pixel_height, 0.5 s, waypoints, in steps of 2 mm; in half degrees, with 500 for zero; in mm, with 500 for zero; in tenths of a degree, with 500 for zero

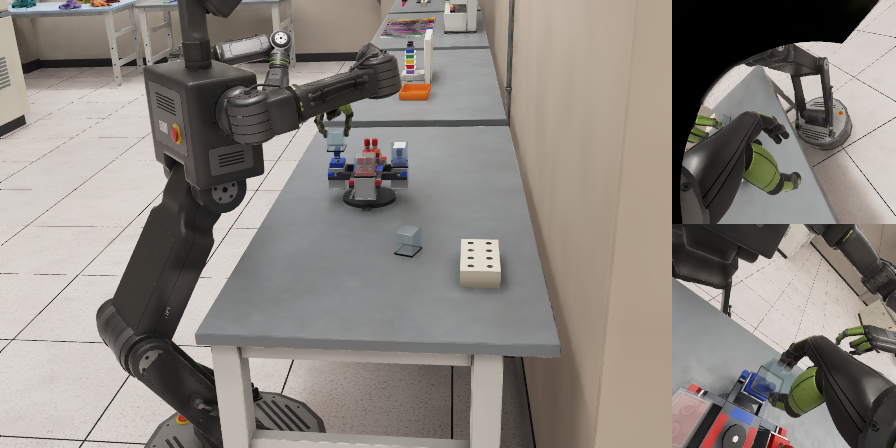R -29 562 2017, 1 100 1, -99 1 15, 39, tips 15 18 124, 24 72 125, 7 72 125, -10 43 56, -22 42 51. L -217 562 2238, 0 100 0, 16 0 99, 55, tips 15 -12 124, 24 -81 125, 6 -82 126, -10 -40 66, -22 -39 59. Base. Camera 1606, -2 38 92, 100 5 0

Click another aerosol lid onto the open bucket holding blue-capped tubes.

R335143505500500500485t506549479i498474492m498474489r500500500l501500500 L272114522500500500501t499501500i500499500m500499500r500500500l500500500 B500500500
